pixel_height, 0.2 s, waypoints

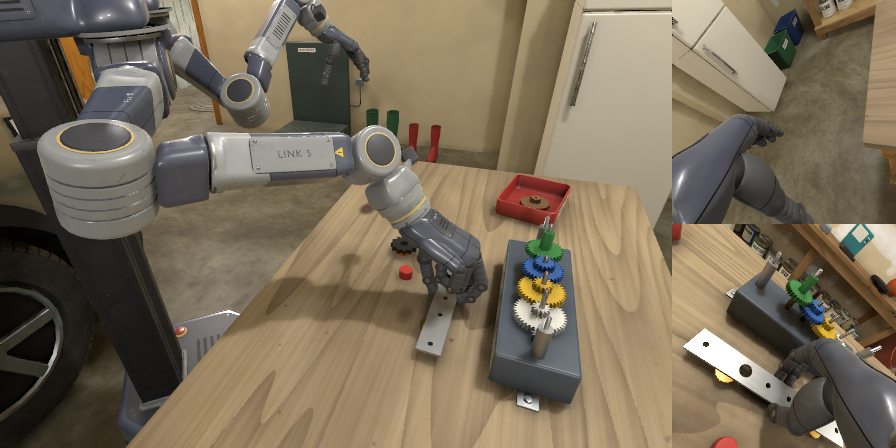R 148 408 450, 3 100 -2, 91 -4 -41, 27, tips 15 25 124, 24 67 125, 6 67 126, -9 40 60, -21 40 54. L 13 243 1108, 0 100 0, -95 0 -32, 96, tips 15 12 123, 21 -106 124, 4 -106 125, -13 -107 122, -28 -104 102. Base. Camera 429, -3 53 85, 100 5 0

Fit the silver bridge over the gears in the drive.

R448286026500500500485t501519495i499492498m499490497r500500498l500501499 L344078186 B500500500
